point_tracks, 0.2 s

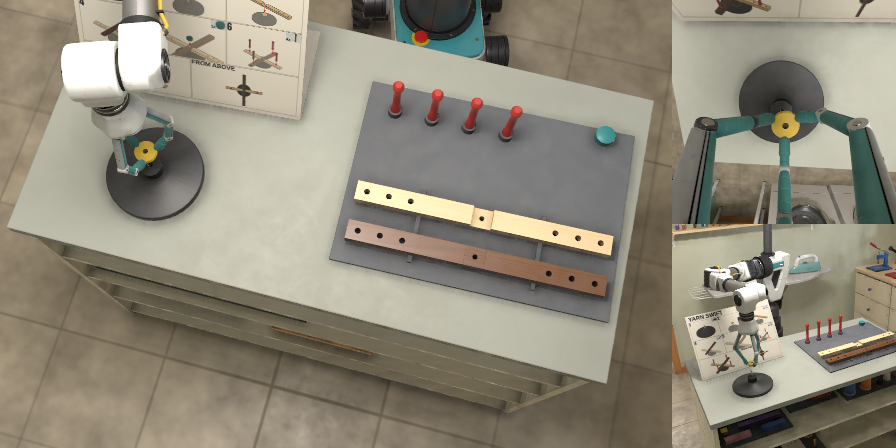R -329 -125 1403, 2 29 96, 76 62 -20, 30, tips 0 -20 198, 20 11 199, -18 11 198. Base. Camera 1422, -1 -29 -96
0: (124.5, 121.1, 1.288)
1: (132.4, 140.8, 1.408)
2: (153.3, 158.6, 1.398)
3: (0.000, -0.020, 0.198)
4: (0.020, 0.011, 0.199)
5: (-0.018, 0.011, 0.198)
base: (0.000, 0.000, 0.000)

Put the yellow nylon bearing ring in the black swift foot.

0: (124.5, 124.0, 1.299)
1: (134.7, 146.0, 1.418)
2: (149.4, 158.4, 1.411)
3: (0.000, -0.007, 0.194)
4: (-0.001, -0.001, 0.191)
5: (0.001, 0.001, 0.191)
